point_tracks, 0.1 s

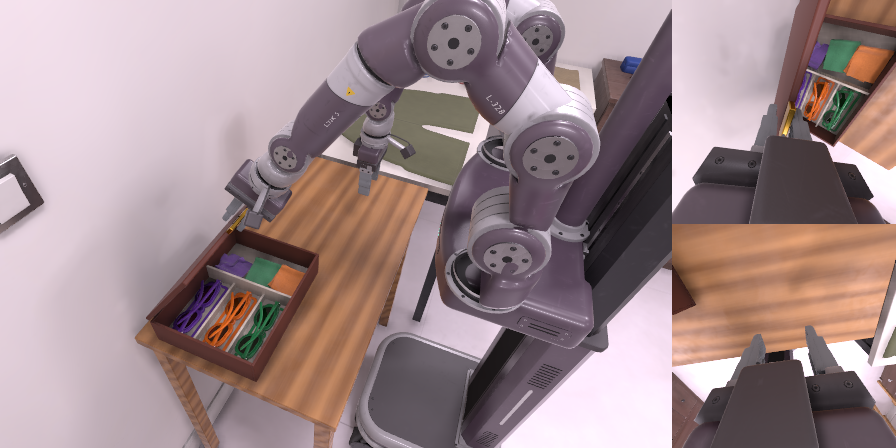R 84 -107 1052, -6 71 70, 37 -64 67, 59. L -184 -12 759, -56 46 69, 77 60 22, 21. Base. Camera 813, 5 -71 -70
0: (373.3, 141.9, 0.967)
1: (362.5, 190.4, 1.025)
2: (372.2, 172.9, 1.078)
10: (264.3, 182.4, 0.676)
11: (245.2, 223.3, 0.763)
12: (226.9, 210.0, 0.754)
base: (0.000, 0.000, 0.000)

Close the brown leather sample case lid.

0: (373.3, 141.9, 0.967)
1: (362.5, 190.3, 1.025)
2: (372.3, 172.9, 1.078)
10: (274.4, 191.6, 0.680)
11: (254.6, 231.3, 0.768)
12: (236.5, 218.3, 0.759)
